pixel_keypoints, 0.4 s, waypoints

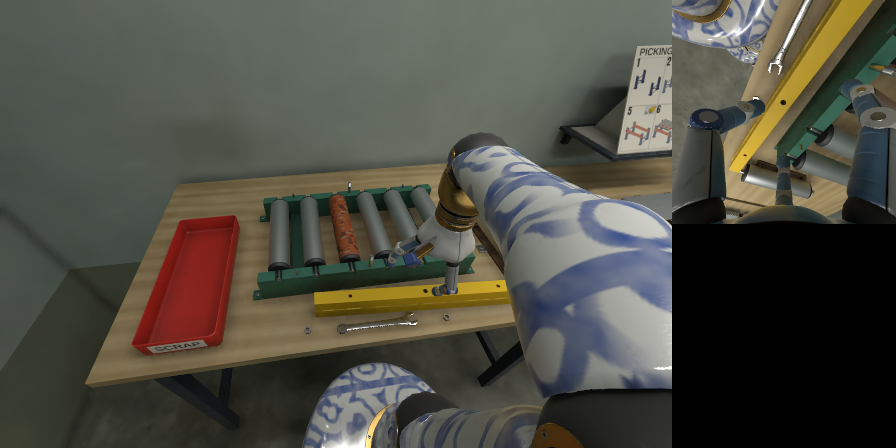R 184 99 529, 0 72 70, -13 -69 71, 108, tips 0 -33 146, 66 38 147, -66 38 147. Base. Camera 555, 0 -72 -70

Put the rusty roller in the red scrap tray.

R571461574586559582537503544t500500500i500500500m501500500 B500500500
